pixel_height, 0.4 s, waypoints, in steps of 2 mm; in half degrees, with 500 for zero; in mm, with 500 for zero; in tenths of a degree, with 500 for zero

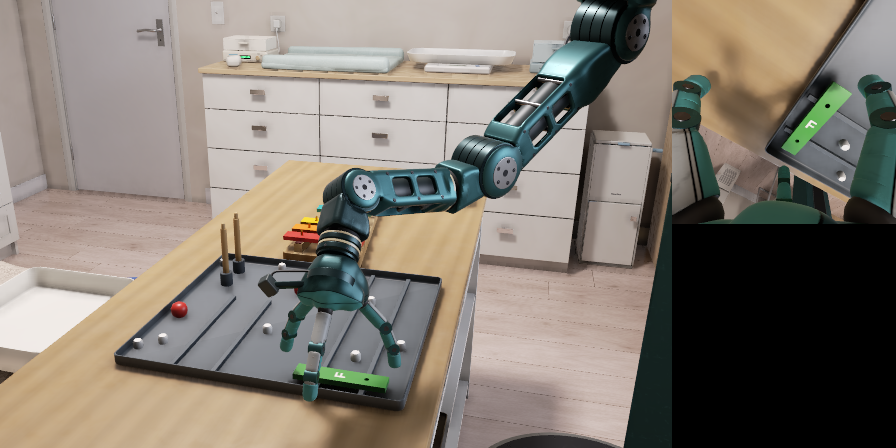R -8 523 819, -5 99 -17, 27 17 95, 148, tips 0 -94 147, 82 47 147, -81 47 147. Base. Camera 1366, 0 35 93, 100 0 0

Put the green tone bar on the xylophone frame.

R330377411t500500499i500500500m500500500 B500500500
